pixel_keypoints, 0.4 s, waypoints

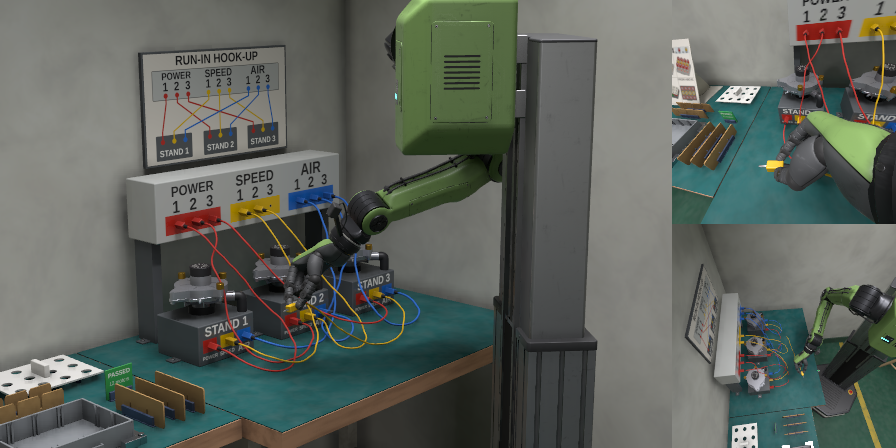R -76 150 2022, -30 89 -33, -67 5 74, 0, tips 15 35 123, 20 57 126, 7 45 63, -11 43 56. Base. Camera 733, -1 -98 -21

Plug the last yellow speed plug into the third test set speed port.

R471500505453584509449584508t505522491i500477489m500500500r500500500 B500500500
